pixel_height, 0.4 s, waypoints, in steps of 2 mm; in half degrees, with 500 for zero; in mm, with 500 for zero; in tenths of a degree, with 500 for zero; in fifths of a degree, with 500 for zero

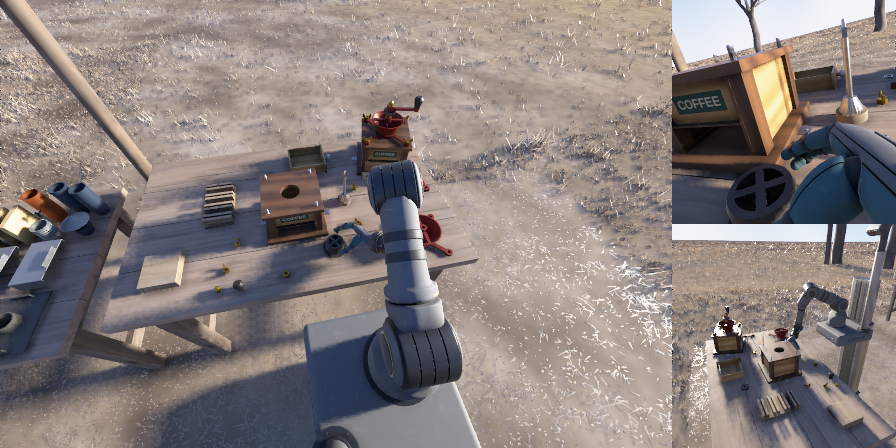R 12 710 442, -84 52 -13, -16 -1 99, 76, tips 13 -5 104, 18 84 106, 3 84 105. Base. Head -11 54. Camera 1526, 0 81 58, 100 0 0

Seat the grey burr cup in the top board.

R335242404500500500499t499500500i500500499m500500500 B500500500 E500499
